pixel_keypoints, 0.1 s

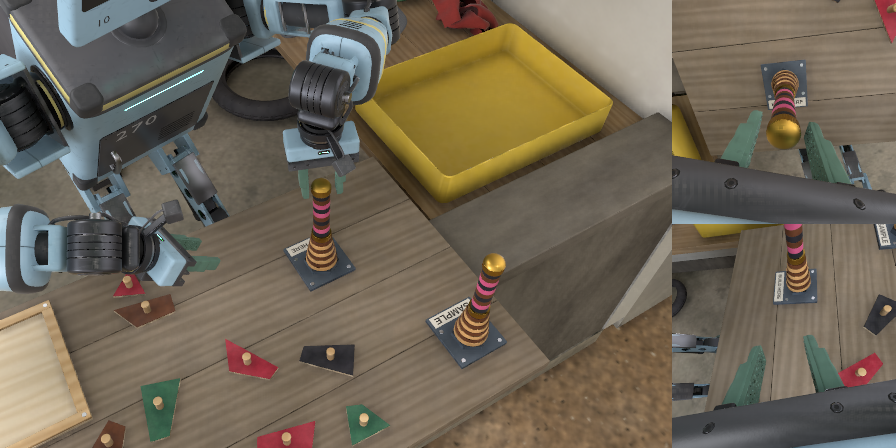R -215 48 1044, 51 8 86, 68 58 -46, 41. L -23 -61 1081, 0 62 78, -98 15 -12, 46. Base. Camera 1033, 1 -63 -78

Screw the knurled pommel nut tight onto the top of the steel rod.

R310538500 L484366500466448500505440500 B500500500
